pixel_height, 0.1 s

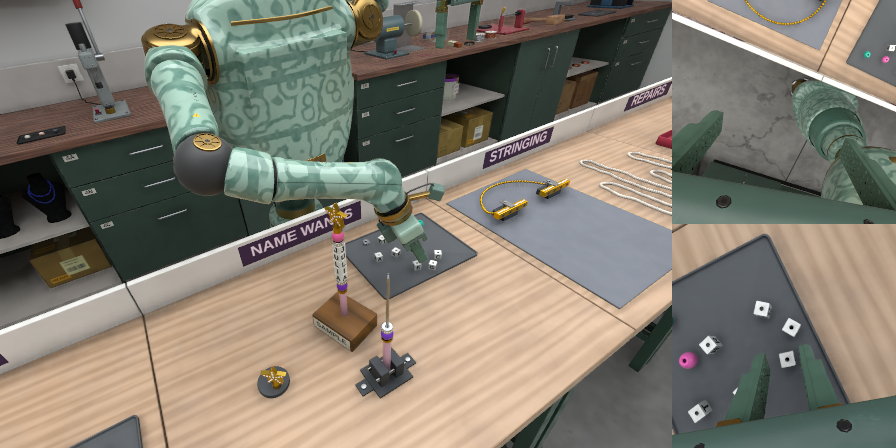R 138 511 590, 40 91 12, 27 1 -96, 29. L 277 170 964, 0 100 0, -78 0 -63, 110. Base. Camera 564, -4 59 81, 100 7 0

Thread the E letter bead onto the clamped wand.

R416251051 L455037395 B500500500
